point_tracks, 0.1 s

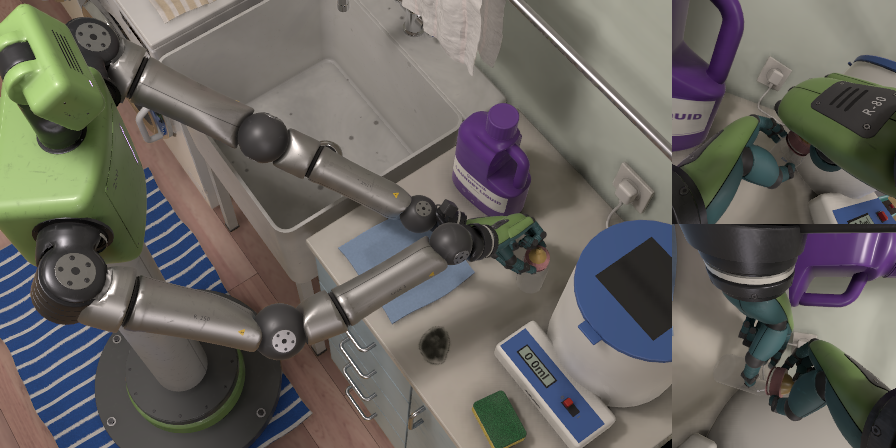R 374 60 1669, 72 56 40, 41 -82 40, 24, tips 15 19 124, 15 73 125, 6 43 72, -10 40 63, -21 40 57. L 359 75 1705, 59 80 -7, -79 56 -24, 43, tips 15 -32 124, 24 -91 125, 6 -89 125, -10 -43 56, -22 -41 51. Camera 2510, -5 -45 -89
0: (492.7, 218.8, 1.621)
1: (530.7, 264.6, 1.660)
2: (538.3, 245.0, 1.678)
3: (0.015, 0.019, 0.124)
4: (0.015, 0.073, 0.125)
5: (0.006, 0.043, 0.072)
6: (-0.010, 0.040, 0.063)
7: (-0.021, 0.040, 0.057)
10: (484.5, 212.2, 1.714)
11: (510.2, 271.7, 1.698)
12: (534.4, 252.9, 1.713)
13: (0.015, -0.032, 0.124)
14: (0.024, -0.091, 0.125)
15: (0.006, -0.089, 0.125)
16: (-0.010, -0.043, 0.056)
17: (-0.022, -0.041, 0.051)

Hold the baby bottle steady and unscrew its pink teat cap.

0: (490.2, 227.7, 1.613)
1: (533.5, 262.4, 1.662)
2: (535.6, 248.3, 1.675)
3: (0.016, 0.036, 0.121)
4: (0.017, 0.054, 0.121)
5: (0.006, 0.043, 0.069)
6: (-0.010, 0.040, 0.060)
7: (-0.021, 0.040, 0.055)
10: (484.6, 212.3, 1.714)
11: (513.2, 269.6, 1.700)
12: (531.6, 255.3, 1.712)
13: (0.018, -0.056, 0.115)
14: (0.023, -0.078, 0.125)
15: (0.006, -0.078, 0.124)
16: (-0.010, -0.042, 0.057)
17: (-0.021, -0.041, 0.051)
